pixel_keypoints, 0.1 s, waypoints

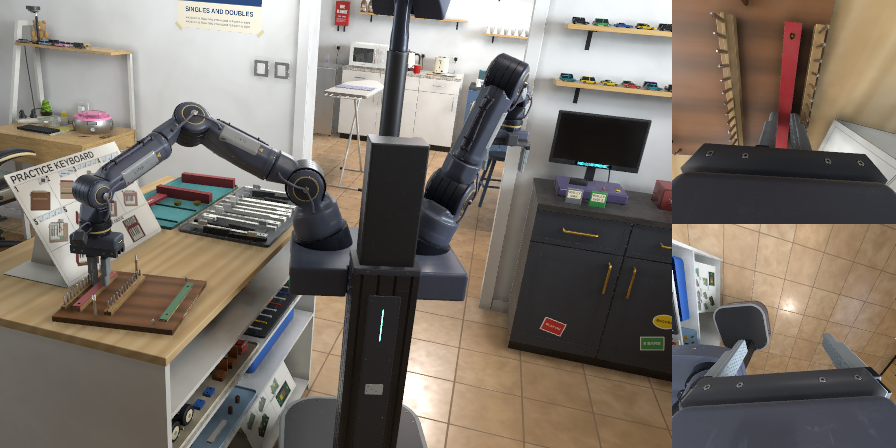R 529 -181 1819, -8 93 35, 100 5 8, 110. L -567 134 1379, -7 93 36, -99 -10 6, 17. Base. Camera 1544, 8 -93 -35

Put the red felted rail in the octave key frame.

R671358500 L261513500256580500275583500 B500500500
